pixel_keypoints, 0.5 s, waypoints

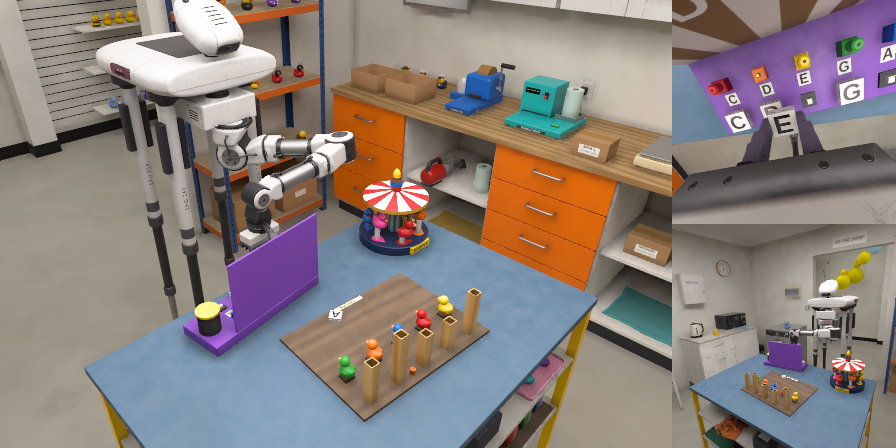R -217 114 1552, 0 85 52, -67 39 -63, 33. Base. Camera 1846, 0 -86 -52

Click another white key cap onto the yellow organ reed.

R413528490422573489411584492 B500500500
